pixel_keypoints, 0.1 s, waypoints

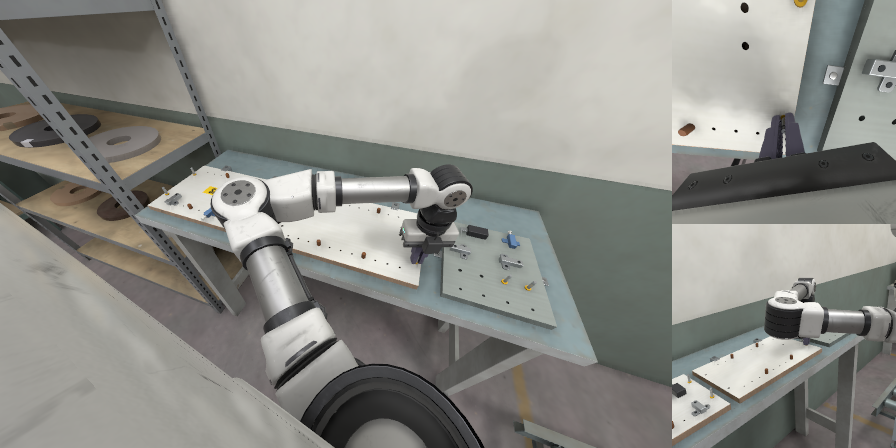R 207 88 582, 0 70 72, 100 -1 0, 6. Base. Head 28 46. Camera 494, 0 -70 -71

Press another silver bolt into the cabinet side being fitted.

R591509527574556522582555522 B500500500
